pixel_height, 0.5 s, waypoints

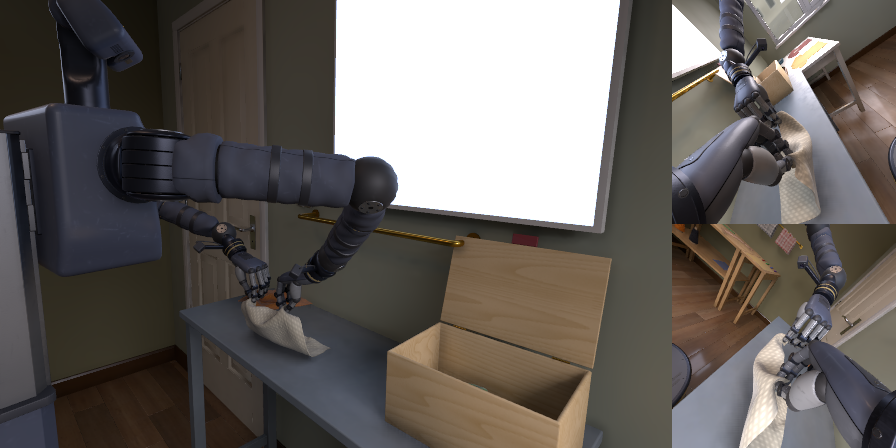R -128 381 972, -19 97 15, -75 -24 62, 1, tips 16 43 122, 20 58 125, 4 59 125, -13 54 122, -28 57 109. L -231 379 1046, 19 97 -15, -75 25 61, 0, tips 16 -44 122, 21 -57 125, 4 -52 123, -13 -51 122, -28 -53 109. Camera 506, 0 15 99, 100 -1 0

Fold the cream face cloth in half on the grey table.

R276314117500500500499t501512495i500491497m500495498r500500500l500501500 L245302119500500500501t501488495i498510497m500500500r500499500l500500500
